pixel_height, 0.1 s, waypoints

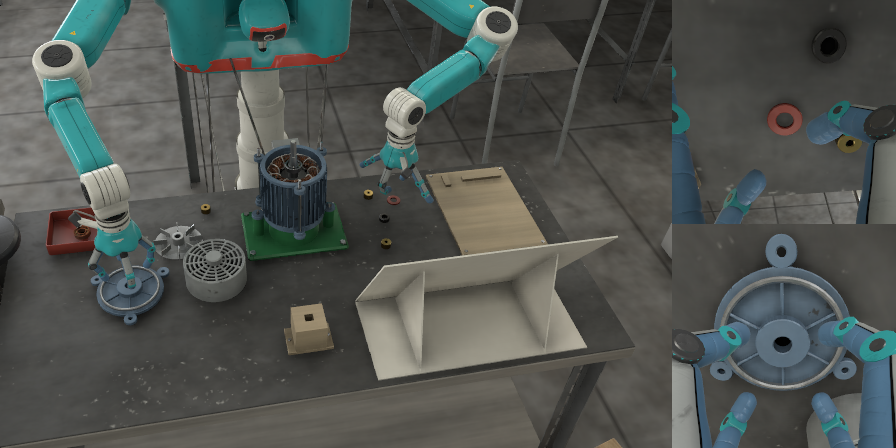R -376 1048 966, 0 100 0, 90 0 44, 67, tips 0 -40 123, 40 0 123, 0 40 123, -40 0 123. L 176 1071 1272, 0 100 0, -63 0 -78, 43, tips 0 29 111, 94 0 111, 0 -27 111, -96 0 109. Base. Camera 1118, 2 69 73, 100 -4 0

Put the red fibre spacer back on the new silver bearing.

R125269070500500500501t500500500i500500500m500500500r500500500 L394190031500500500501t500501501i503500497m500499500r499500499 B500500500
